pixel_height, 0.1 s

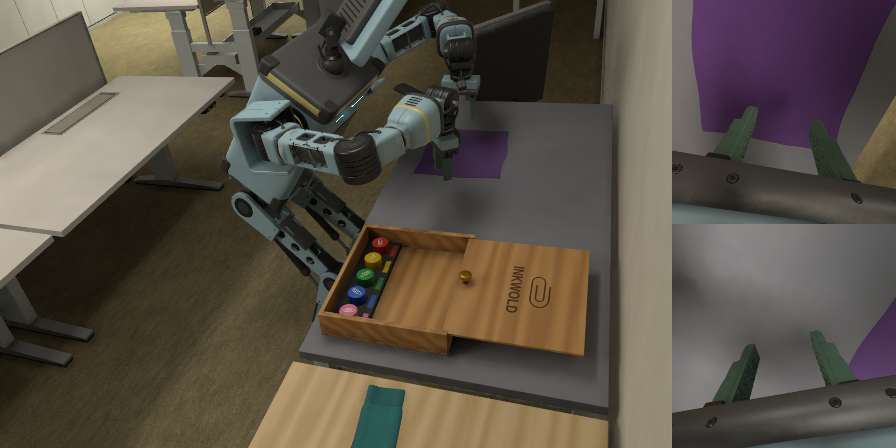R 177 898 1476, -1 100 0, -24 -1 97, 56. L 282 902 1811, 1 100 0, -94 0 34, 56. Base. Camera 1017, -8 57 82, 99 13 0

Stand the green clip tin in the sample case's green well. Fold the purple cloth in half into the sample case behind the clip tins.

R444164120500481500500 L464107111500497500500 B500500500
